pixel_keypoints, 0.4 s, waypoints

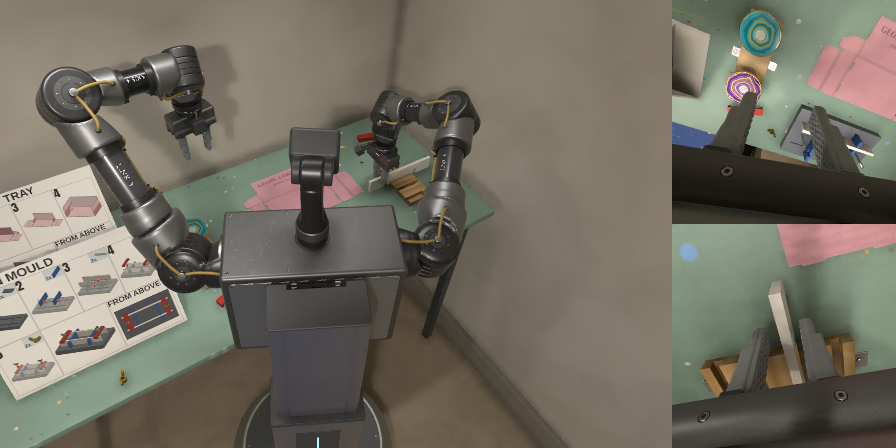R 144 -154 1666, -4 67 74, -53 -64 55, 30. L -353 -190 1296, -4 67 75, 75 -47 46, 50. Base. Camera 1197, 3 -66 -75

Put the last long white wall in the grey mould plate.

R546394510546442510537429510 L353330500
